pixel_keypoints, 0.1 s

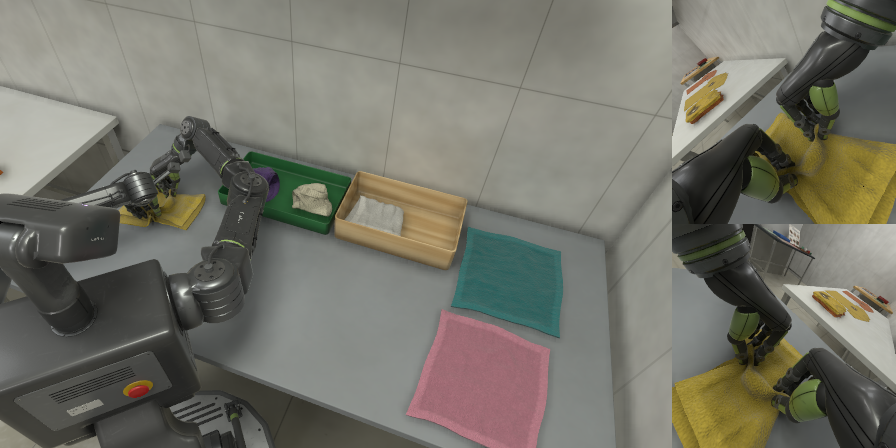R -498 -94 1339, -4 79 62, -99 4 -12, 2, tips 17 36 125, 22 51 126, 3 55 125, -12 47 122, -27 49 109. L -524 -40 1292, 7 57 82, 73 53 -43, 5, tips 17 -32 125, 22 -51 126, 5 -52 125, -13 -47 122, -27 -49 109. Base. Camera 972, 3 -67 -74

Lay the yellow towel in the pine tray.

R324392491335445491331446492t503536483i497479490m501490496r500499500l500500500 L299431490319474492315470489t502464483i496522490m500510495r500501500l500499500 B500500500
